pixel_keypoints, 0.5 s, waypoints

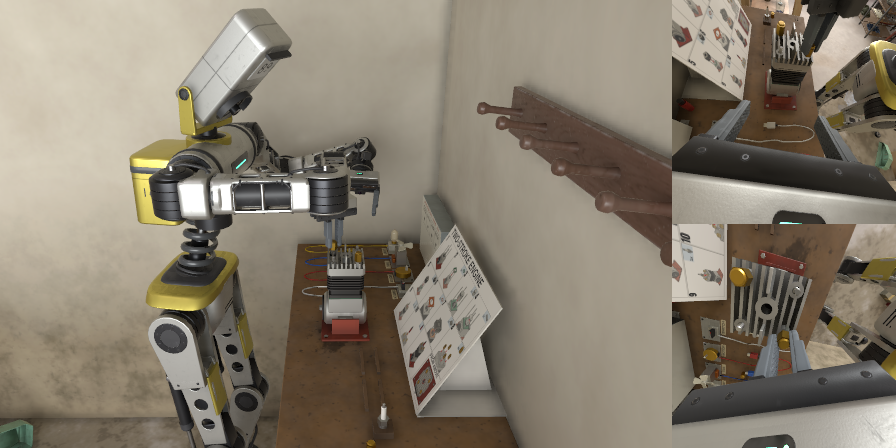R -6 46 1460, 0 92 39, -88 18 -43, 16. L 58 -41 1611, -13 88 -46, -99 -7 14, 90. Base. Camera 830, 1 -92 -38

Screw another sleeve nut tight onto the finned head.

R497460500506522502487528498 L524425500 B500500500
